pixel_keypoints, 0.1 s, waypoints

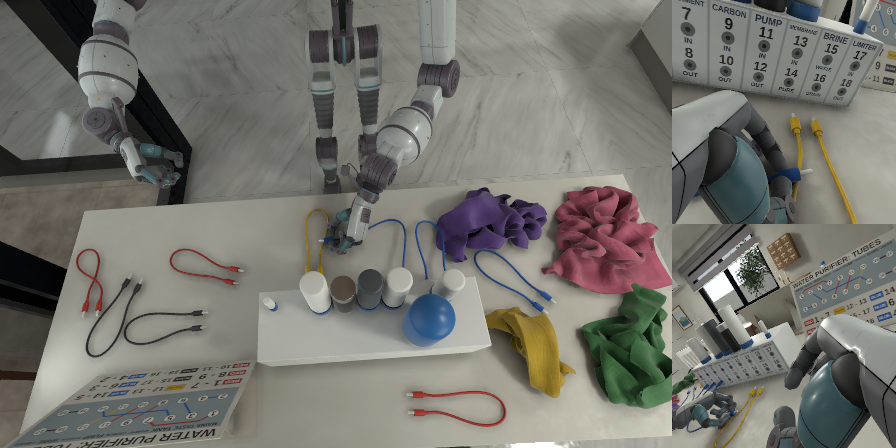R -423 -144 966, 92 20 33, 3 81 -58, 12, tips 24 36 133, 26 81 135, 9 55 93. L -18 52 1048, -66 45 60, -21 -88 42, 0, tips 24 -43 133, 27 -70 136, 9 -55 79. Base. Camera 970, -5 -43 -90

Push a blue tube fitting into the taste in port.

R298404500347412502345429498t499500500i500500500m500500500 L521497501492520501494529501t501490495i502510494m500501501 B500500499
